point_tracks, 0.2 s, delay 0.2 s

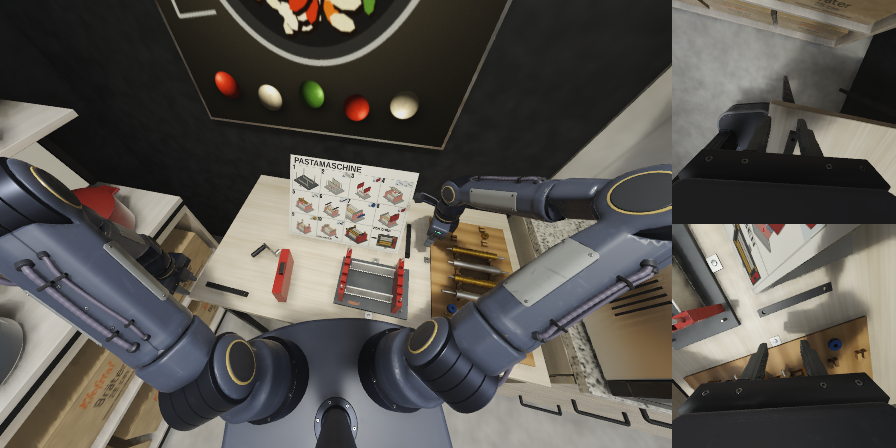R 315 44 750, 0 57 82, 48 -72 51, 46. L -471 196 716, 0 58 82, 10 -81 57, 36. Base. Head -3 55. Camera 1595, 0 -57 -82
0: (443.5, 214.5, 0.651)
1: (426.5, 243.7, 0.733)
2: (431.7, 229.0, 0.766)
10: (164.3, 268.9, 0.618)
11: (191.8, 275.9, 0.733)
12: (183.4, 293.0, 0.700)
base: (0.000, 0.000, 0.000)
head: (-0.060, 0.959)

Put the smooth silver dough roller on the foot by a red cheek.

0: (446.8, 209.7, 0.689)
1: (433.2, 238.8, 0.768)
2: (432.2, 223.4, 0.805)
10: (164.2, 269.0, 0.618)
11: (191.7, 275.9, 0.732)
12: (183.3, 293.0, 0.700)
head: (-0.058, 0.958)
